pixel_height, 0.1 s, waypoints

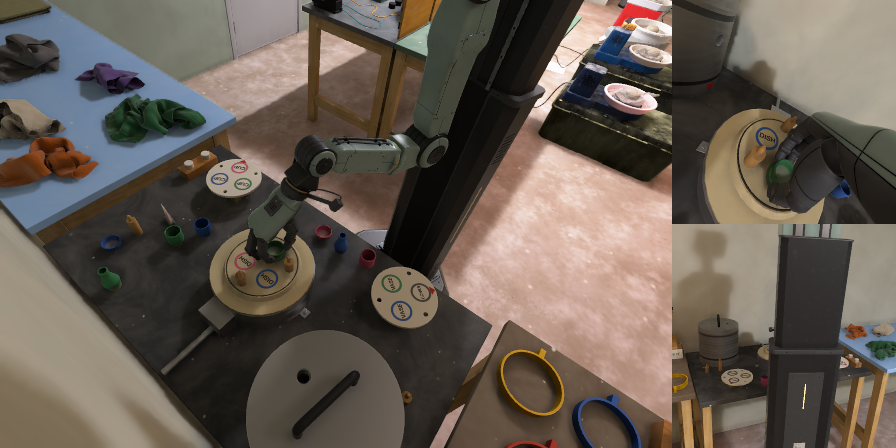R -94 708 481, 0 100 0, -80 0 -60, 35, tips 20 26 149, 31 76 150, 8 84 150, -13 51 69. Base. Camera 816, 6 78 63, 100 -8 0

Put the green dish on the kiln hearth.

R275250107500500500499t500499500i500501500m500501500r500500500
